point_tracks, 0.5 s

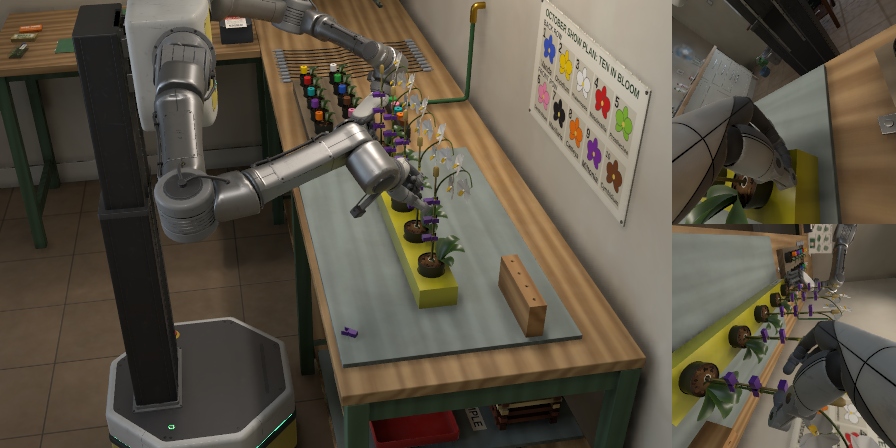R 180 -45 1758, 71 50 50, -21 -53 82, 14, tips 16 30 122, 18 72 123, 7 47 78, -11 44 68. L 86 -214 2347, 15 90 40, 78 -36 52, 0, tips 19 -46 120, 20 -55 121, 7 -49 67, -11 -47 60. Base. Camera 1163, -2 -84 -54
0: (382.4, 170.4, 1.698)
1: (424.4, 205.2, 1.744)
2: (419.6, 197.0, 1.772)
3: (0.016, 0.030, 0.122)
4: (0.018, 0.072, 0.123)
5: (0.007, 0.047, 0.078)
6: (-0.011, 0.044, 0.068)
10: (360.1, 103.5, 2.299)
11: (368.9, 144.1, 2.352)
12: (363.4, 146.4, 2.342)
13: (0.019, -0.046, 0.120)
14: (0.020, -0.055, 0.121)
15: (0.007, -0.049, 0.067)
16: (-0.011, -0.047, 0.060)
base: (0.000, 0.000, 0.000)

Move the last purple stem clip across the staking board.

0: (353.0, 184.1, 1.696)
1: (390.6, 228.9, 1.724)
2: (390.5, 220.7, 1.752)
5: (0.007, 0.047, 0.079)
6: (-0.011, 0.044, 0.070)
10: (360.0, 106.5, 2.305)
11: (368.8, 147.0, 2.358)
12: (363.4, 149.3, 2.348)
13: (0.022, -0.073, 0.107)
14: (0.025, -0.032, 0.106)
15: (0.007, -0.048, 0.068)
